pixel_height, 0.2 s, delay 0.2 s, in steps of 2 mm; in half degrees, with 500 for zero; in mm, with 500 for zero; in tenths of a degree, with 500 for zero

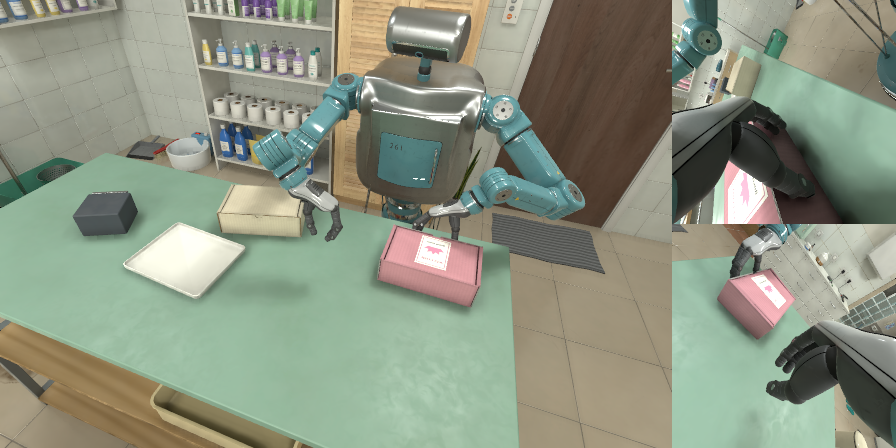R -17 542 639, 0 100 -10, 94 -4 -33, 24, tips 15 28 125, 21 66 125, 4 67 126. L 297 643 730, -13 95 -27, 90 0 -44, 85, tips 16 3 125, 21 -97 126, 5 -97 125. Base. Camera 1465, 2 63 78, 100 -3 0

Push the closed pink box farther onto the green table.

R321231461t500500500i500500500m500500500 L429261412485499507499t499500500i500501500m500500500 B500500500
